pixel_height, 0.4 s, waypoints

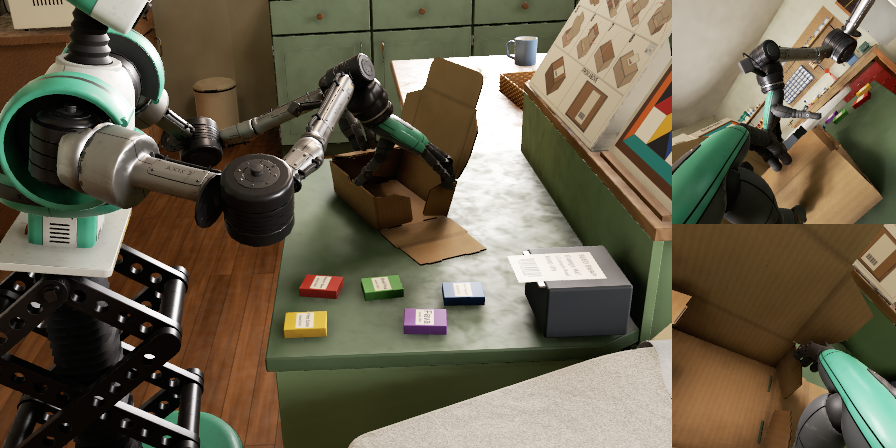R 91 492 1226, -10 100 0, 99 10 11, 96, tips 15 -29 113, 21 124 112, 4 123 114, -13 123 111, -28 118 92. L 31 489 1411, 30 71 -64, -12 69 72, 46, tips 15 -16 125, 23 -77 125, 6 -78 126, -10 -40 66, -22 -39 60. Base. Camera 567, -2 42 91, 100 5 0

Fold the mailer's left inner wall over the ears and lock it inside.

R396190064500501501500t500500500i501497502m500499500r500500501l499501499 L364150075501499500499t500500500i500502500m500500500r500501500l500500500 B500500500
